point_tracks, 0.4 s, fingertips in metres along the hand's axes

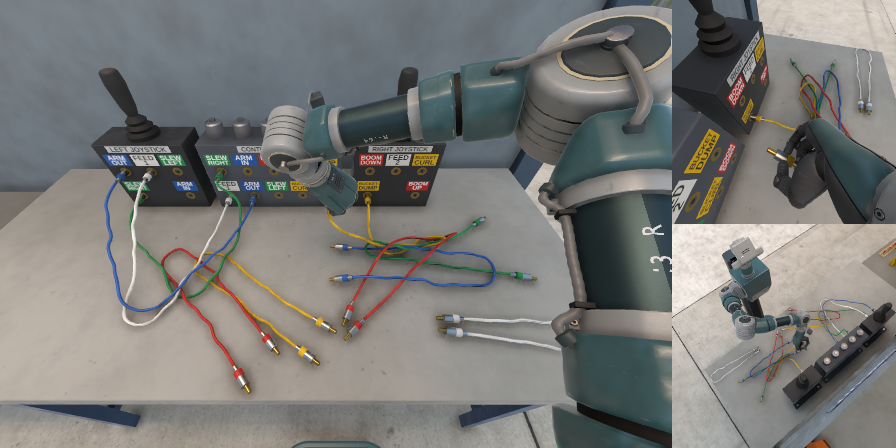R -14 -60 579, -25 21 95, 94 30 19, 0, tips 19 38 106, 18 62 108, 6 45 63, -10 43 56, -22 42 51. Base. Head 0 47. Camera 522, 0 -68 -73
0: (344.1, 175.5, 0.466)
1: (324.2, 194.5, 0.577)
2: (332.9, 197.5, 0.581)
3 thumb: (0.019, 0.038, 0.106)
4 index: (0.018, 0.062, 0.108)
5 middle: (0.006, 0.045, 0.063)
6 ring: (-0.010, 0.043, 0.056)
7 little: (-0.022, 0.042, 0.051)
base: (0.000, 0.000, 0.000)
head: (0.000, 0.821)

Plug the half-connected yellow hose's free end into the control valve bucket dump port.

0: (341.8, 169.7, 0.519)
1: (320.2, 188.8, 0.627)
2: (328.0, 191.2, 0.632)
3 thumb: (0.022, 0.063, 0.085)
4 index: (0.024, 0.037, 0.089)
7 little: (-0.021, 0.042, 0.051)
